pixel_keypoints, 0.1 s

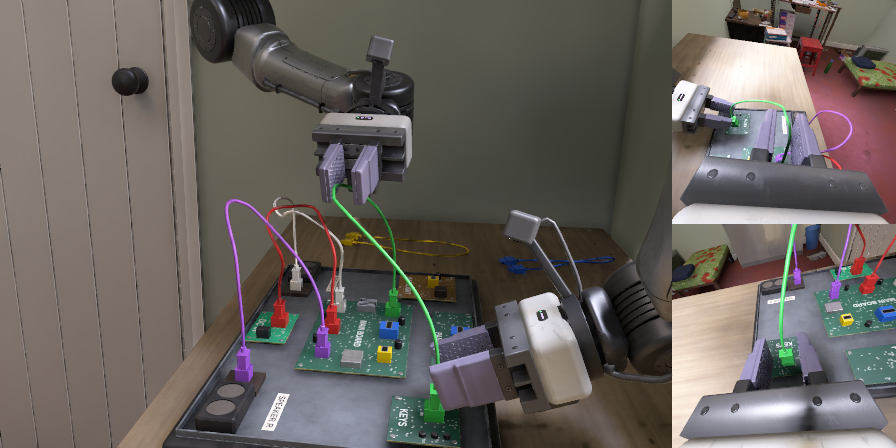R 96 125 547, -92 31 24, 15 -27 95, 33. L 8 -41 628, -28 54 -79, -96 -9 27, 21. Base. Camera 344, 1 -96 -27

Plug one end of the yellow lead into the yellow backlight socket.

R777630507637715503633675496 L543323521497397525537400527
